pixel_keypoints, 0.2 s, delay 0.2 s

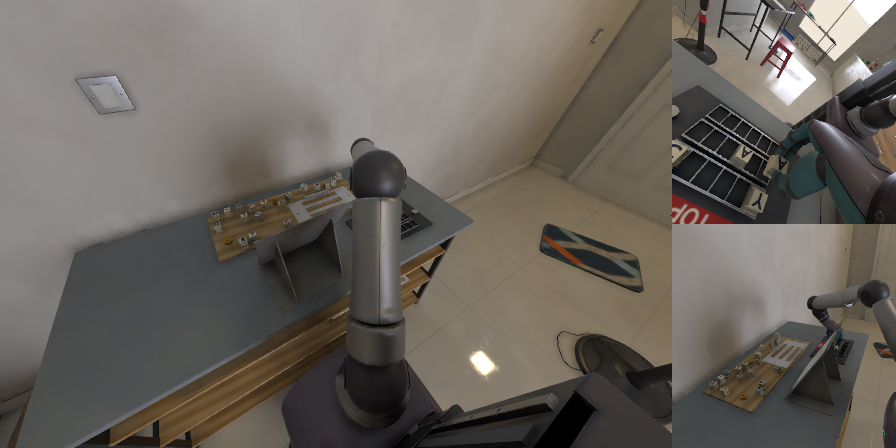R 157 -25 796, 0 71 70, 51 60 -62, 17, tips 15 30 124, 24 62 125, 7 62 125, -10 43 56, -22 42 50. Base. Head -31 44. Camera 1370, 0 -71 -70

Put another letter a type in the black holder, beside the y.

R548448502541487497544492508t501512497i499493498m500494498r500500500l501499500 B500500500
